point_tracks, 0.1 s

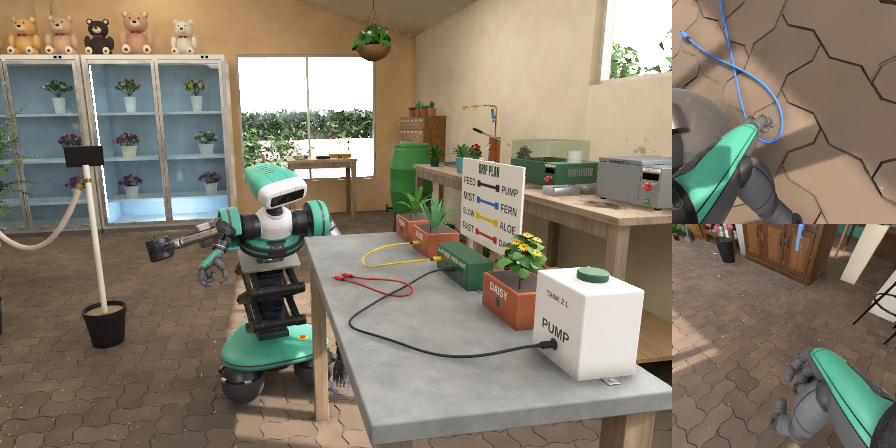R -438 228 1718, 36 92 -13, -88 28 -39, 13, tips 17 27 107, 17 67 108, 6 43 75, -10 40 66, -21 39 60. L 39 792 2284, -4 90 -44, 5 -44 -90, 96, tips 15 36 106, 21 -130 106, 4 -131 108, -13 -131 105, -31 -125 83. Base. Camera 1324, -2 -98 -21
0: (205.0, 254.6, 1.733)
1: (219.9, 283.7, 1.724)
2: (211.1, 286.7, 1.711)
3: (0.017, 0.027, 0.107)
4: (0.017, 0.067, 0.108)
5: (0.006, 0.043, 0.075)
6: (-0.010, 0.040, 0.066)
7: (-0.021, 0.039, 0.060)
10: (343.8, 360.3, 2.337)
11: (343.8, 384.0, 2.232)
12: (342.3, 387.0, 2.336)
13: (0.015, 0.036, 0.106)
14: (0.021, -0.130, 0.106)
15: (0.004, -0.131, 0.108)
16: (-0.013, -0.131, 0.105)
17: (-0.031, -0.125, 0.083)
base: (0.000, 0.000, 0.000)

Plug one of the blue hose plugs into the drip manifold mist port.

0: (205.0, 254.7, 1.733)
1: (219.9, 283.8, 1.724)
2: (211.1, 286.8, 1.711)
5: (0.006, 0.044, 0.075)
6: (-0.010, 0.040, 0.067)
10: (342.3, 362.1, 2.341)
11: (342.5, 385.3, 2.233)
12: (341.9, 389.2, 2.335)
14: (0.021, -0.130, 0.107)
16: (-0.013, -0.131, 0.104)
